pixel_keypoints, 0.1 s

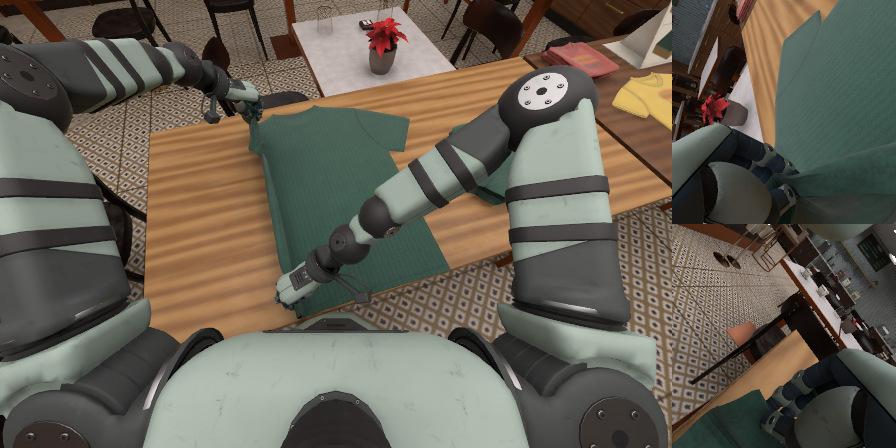R -88 164 514, -18 52 83, -88 29 -37, 0, tips 14 36 103, 18 48 106, 3 48 106, -11 41 102. L -221 -282 638, -12 29 95, -84 49 -25, 0, tips 11 -43 100, 18 -50 106, 3 -50 106, -11 -43 102. Base. Head 0 63. Camera 1397, 0 -45 -89

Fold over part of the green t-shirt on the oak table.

R460586501t504531480i499475487m501488494r500500500 L404282500t506477485i498523489m501512495r500500500 B500500500
